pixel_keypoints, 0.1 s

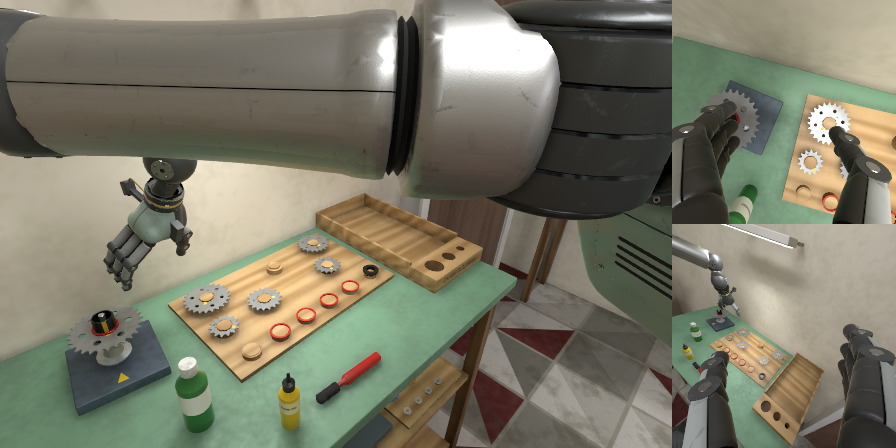R 350 -299 691, -93 9 37, 20 -72 66, 126, tips 0 -75 145, 23 74 147, 0 74 147, -23 74 147. L -342 69 731, -39 72 57, 56 -31 77, 106, tips 0 63 145, 23 -61 147, 0 -61 147, -23 -61 147. Base. Camera 603, 2 -87 -49

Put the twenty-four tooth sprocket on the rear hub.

R777219500703275500691221500 L359492563367533560310567559t500500500i500500500m500500500r500500500 B500500500
